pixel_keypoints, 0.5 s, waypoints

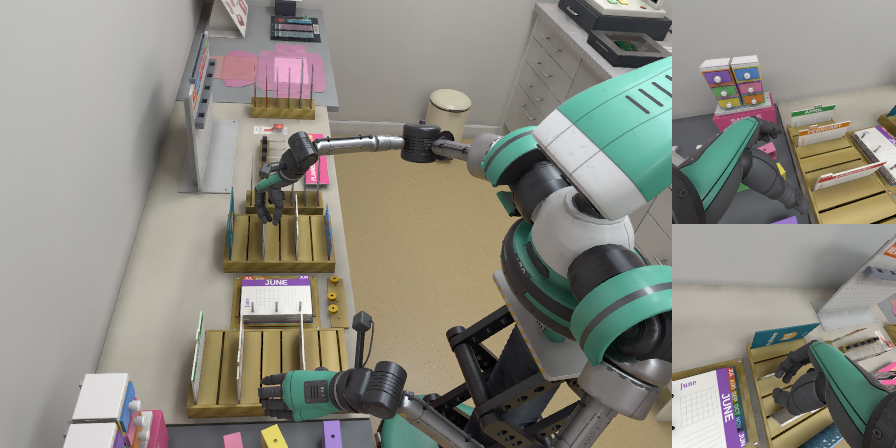R -161 -13 1323, 1 91 42, -77 -26 58, 13, tips 15 33 124, 23 61 126, 7 60 125, -10 41 66, -22 39 59. L -65 279 940, -17 26 95, 98 -4 18, 96, tips 15 12 123, 21 -106 124, 4 -106 125, -13 -107 122, -28 -104 102. Base. Camera 1001, 9 -75 -65

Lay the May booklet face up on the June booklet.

R429401529432464546423460535t500501500i500500500m500500500r500500500l500500499 L470737500 B500500500
